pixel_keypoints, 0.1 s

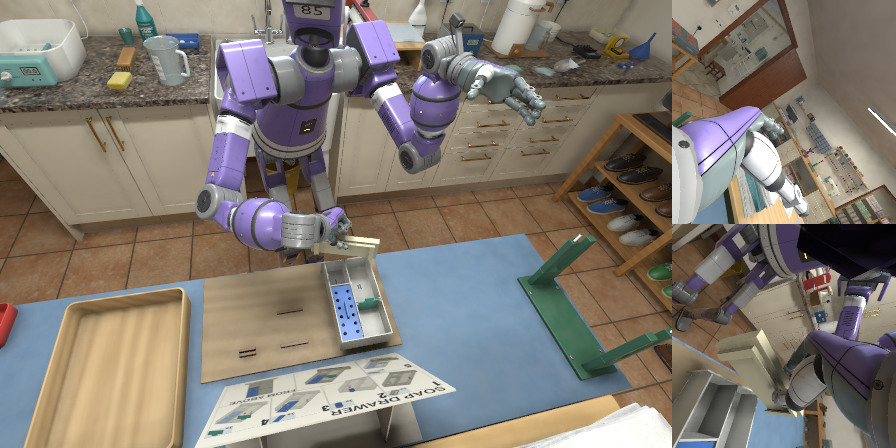R 23 40 882, 53 55 65, 9 -79 60, 10, tips 15 28 124, 15 60 126, 7 45 63, -11 43 56. L 299 -217 594, -19 73 -65, -98 -21 5, 96, tips 15 12 123, 21 -106 124, 4 -106 125, -13 -107 122. Base. Camera 863, 7 -63 -77

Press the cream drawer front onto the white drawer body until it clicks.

R487489506511524520510516512t502520494i503482493m500500500r500500500 L658272500634307500699325500 B500500500
